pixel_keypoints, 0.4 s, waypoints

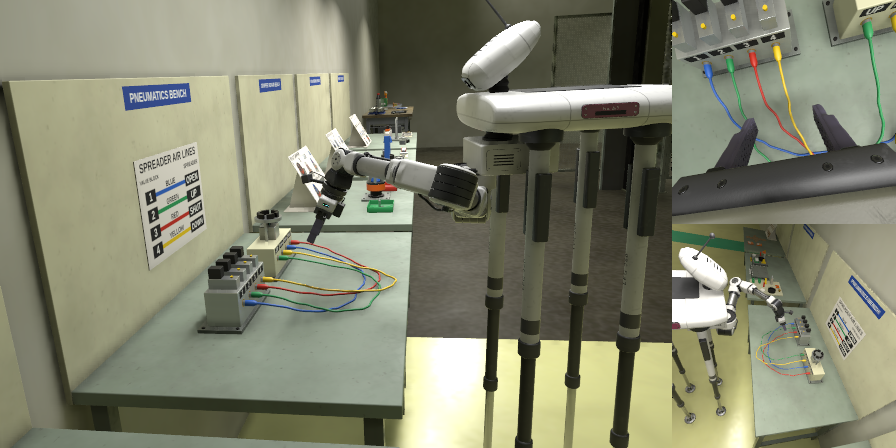R -61 29 1527, -40 87 29, 14 -26 96, 70. Base. Camera 1420, -5 -96 -26

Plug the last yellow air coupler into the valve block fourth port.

done
